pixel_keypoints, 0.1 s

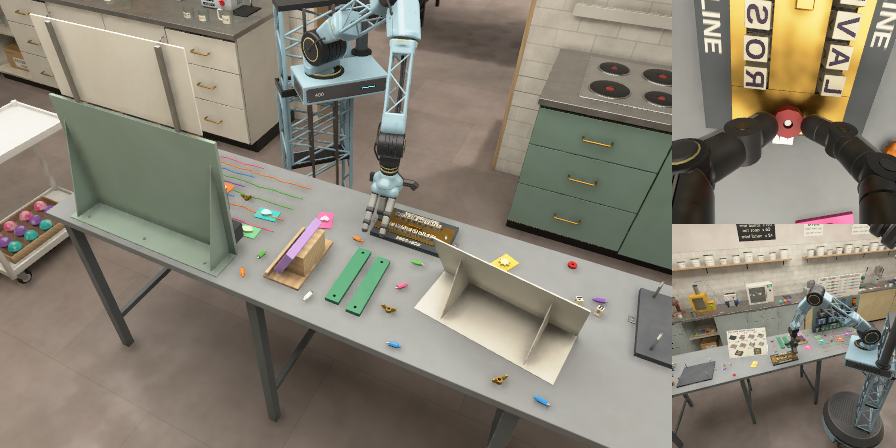R 175 -41 1761, 0 76 65, -40 60 -69, 18, tips 0 -17 174, 30 126 156, 0 24 178, -30 126 156. Base. Camera 1192, -1 -75 -66

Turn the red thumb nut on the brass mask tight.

R551442498550480494547485503t500518492i500500500m500484495r500499501 B500500500
